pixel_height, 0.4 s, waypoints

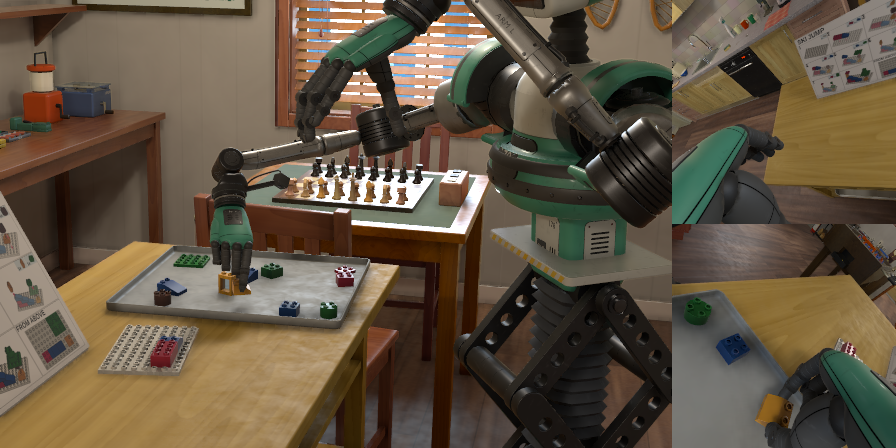R -165 582 1737, -1 100 1, 19 1 -98, 14, tips 16 27 124, 16 68 125, 7 45 63, -10 42 56, -22 42 51. L 23 197 1166, 0 100 0, 96 0 28, 96, tips 15 12 123, 21 -106 124, 4 -106 125, -13 -107 122, -28 -104 102. Base. Camera 637, 0 26 97, 100 -2 0

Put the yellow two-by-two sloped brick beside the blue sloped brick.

R225285057500550501486t502521493i503479493m500500500r500500500l501499501 L352127440 B500500500
